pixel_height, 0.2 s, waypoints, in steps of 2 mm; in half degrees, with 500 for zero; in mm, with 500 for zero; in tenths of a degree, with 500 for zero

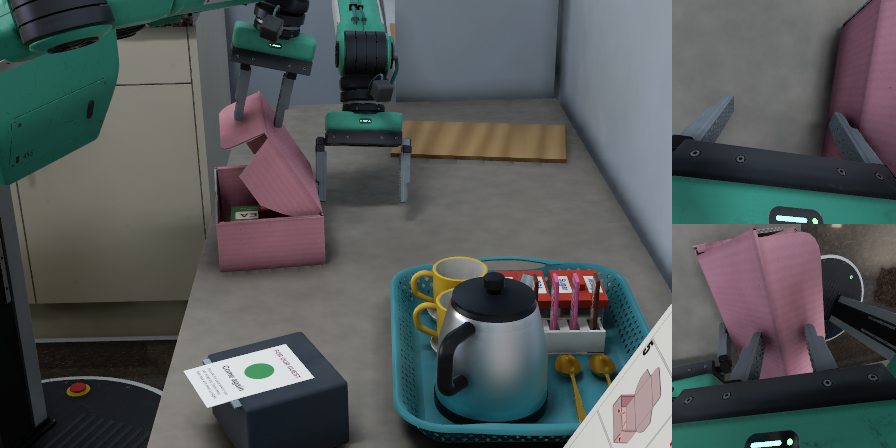R -123 471 1450, -25 97 -3, -96 -25 -11, 45. L 21 612 1487, -4 91 -42, -99 -8 -8, 110. Base. Camera 1460, -1 41 91, 100 3 0

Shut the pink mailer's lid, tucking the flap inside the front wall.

R252124487502500483499 L362194424 B500500500
